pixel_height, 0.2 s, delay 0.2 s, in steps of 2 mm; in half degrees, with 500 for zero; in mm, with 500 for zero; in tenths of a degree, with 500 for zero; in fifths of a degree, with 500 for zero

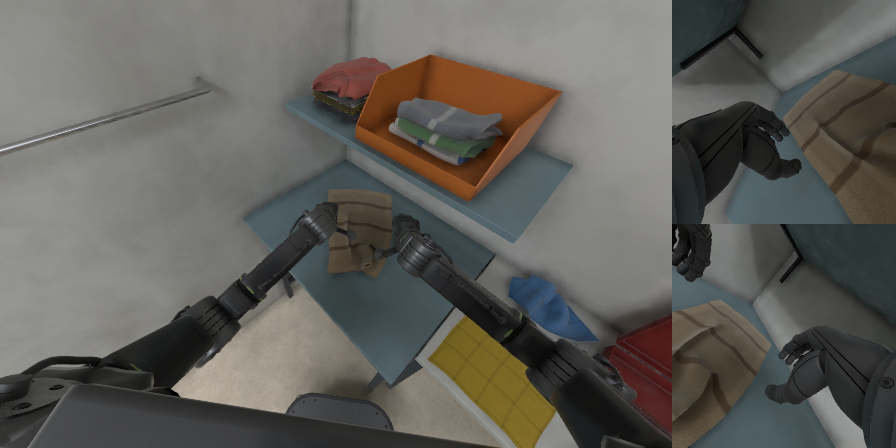R 173 563 429, 3 93 38, 8 -38 92, 40, tips 13 13 104, 18 65 105, 3 65 105, -11 65 102, -23 67 92. L -11 577 480, 3 97 24, -14 24 -96, 35, tips 12 -16 104, 17 -63 105, 4 -64 105, -11 -64 103, -23 -65 92. Base. Head 7 50. Camera 1480, 0 77 64, 100 0 0

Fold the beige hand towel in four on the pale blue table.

R392242434500500500501t500501500i500500500m500500500r500499500l500500500 L332231427500500500499t500500500i500500500m500500500r500500500l500500500 B500500500
